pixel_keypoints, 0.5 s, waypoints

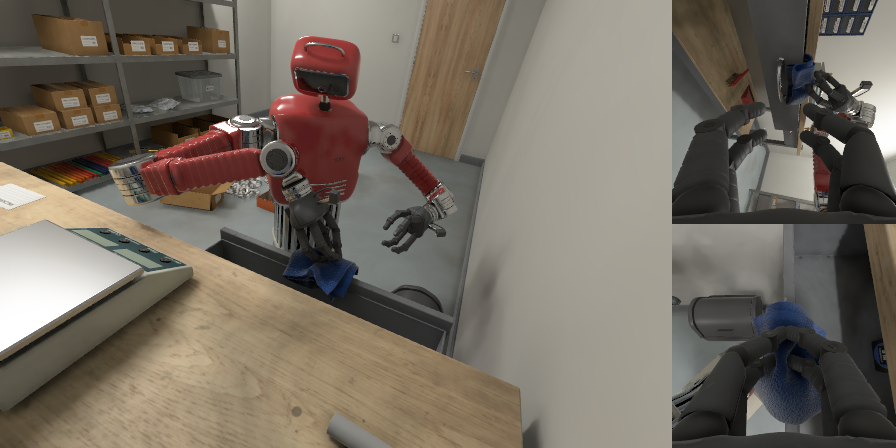R -12 69 710, 43 87 25, -41 44 -80, 0, tips 18 -2 147, 18 7 148, -18 9 144, -18 -14 147. L 155 38 887, -76 41 -50, -2 -79 -61, 41, tips 18 28 146, 18 -28 147, -18 -28 147, -18 28 147. Camera 578, 12 -84 -52

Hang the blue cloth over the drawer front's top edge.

R470477504495543504492550504t500527482i500460471m500469482r500537477 L581493500555508503553529497t500500500i500500500m500499500r500500500
